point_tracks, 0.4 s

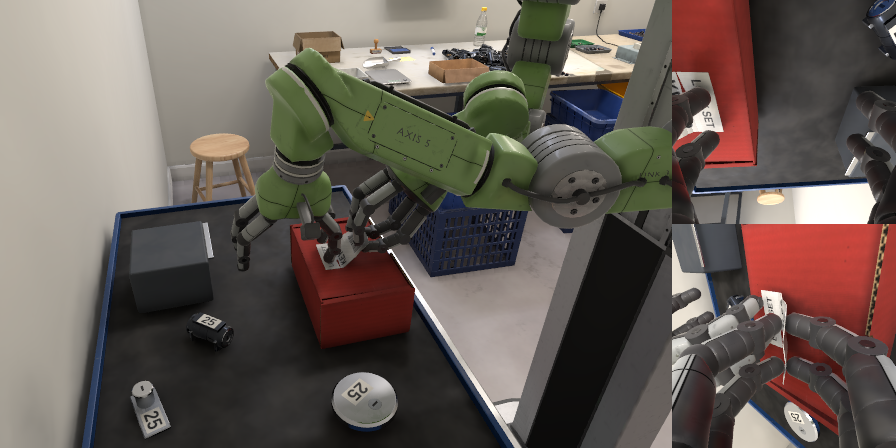R 37 15 737, -70 68 23, 67 52 52, 0, tips 19 -8 147, 18 8 147, -18 9 145, -18 -8 146. L -72 35 716, -18 68 71, -95 7 -30, 105, tips 18 60 147, 18 -61 147, -18 -60 147, -18 60 147. Base. Camera 518, 2 -85 -53
0: (421.6, 175.3, 0.709)
1: (355.8, 229.5, 0.731)
2: (364.9, 236.7, 0.742)
3: (0.019, -0.008, 0.147)
4: (0.018, 0.008, 0.147)
5: (-0.018, 0.009, 0.145)
6: (-0.018, -0.008, 0.146)
10: (293.7, 185.5, 0.631)
11: (239.0, 251.7, 0.698)
12: (326.0, 244.2, 0.735)
13: (0.018, 0.060, 0.147)
14: (0.018, -0.061, 0.147)
15: (-0.018, -0.060, 0.147)
16: (-0.018, 0.060, 0.147)
base: (0.000, 0.000, 0.000)

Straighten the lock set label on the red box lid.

0: (421.4, 173.6, 0.709)
1: (348.5, 222.4, 0.723)
2: (371.4, 240.4, 0.750)
3: (0.019, -0.021, 0.147)
4: (0.018, 0.027, 0.146)
5: (-0.018, 0.021, 0.147)
6: (-0.018, -0.020, 0.147)
10: (294.6, 191.8, 0.637)
11: (240.7, 256.8, 0.704)
12: (326.0, 249.2, 0.741)
14: (0.018, -0.060, 0.147)
